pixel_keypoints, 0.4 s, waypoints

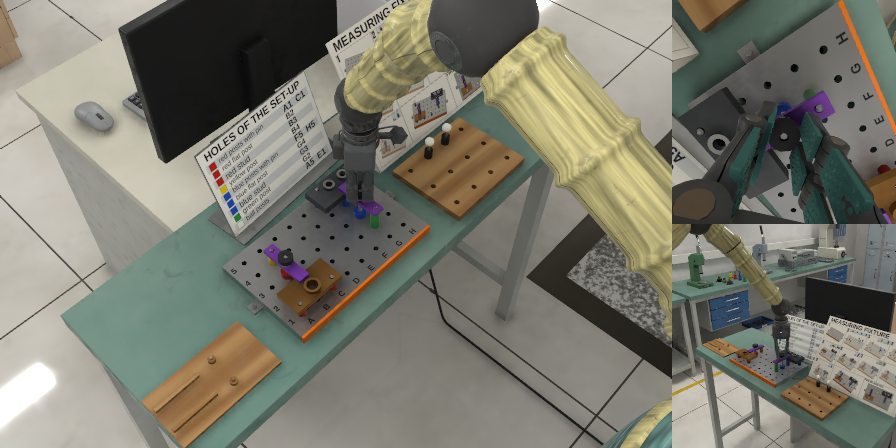R 47 -70 1453, 2 61 79, -5 79 -61, 25. Camera 1212, -3 -61 -79

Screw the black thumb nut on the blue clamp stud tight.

R523381501524428504523463498
